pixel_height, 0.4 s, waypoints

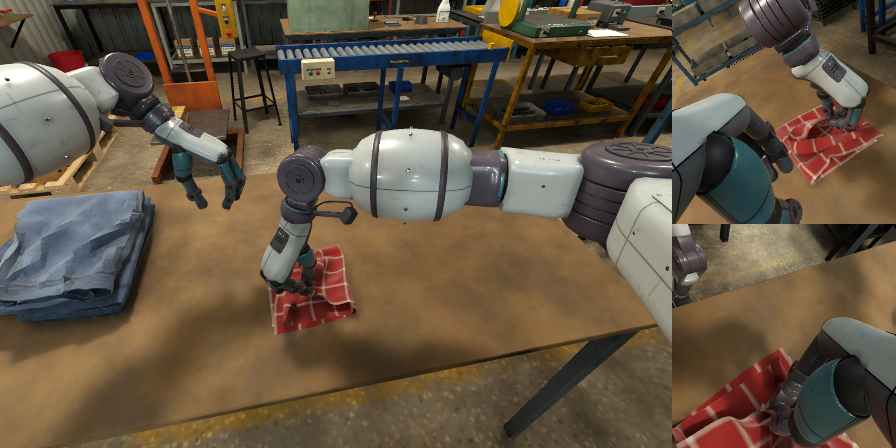R -68 541 422, 24 95 19, -74 30 -60, 0, tips 20 45 154, 30 63 155, 6 62 153. L -254 407 540, 2 99 -16, -100 0 -8, 31, tips 21 -33 153, 30 -83 155, 6 -84 155. Base. Head -12 41. Camera 599, 0 66 75, 100 0 0

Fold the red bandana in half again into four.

R293297039503516497500t506540482i499473487m501490495 L213199192500500500499t500501500i500500500m500499500 B500500500
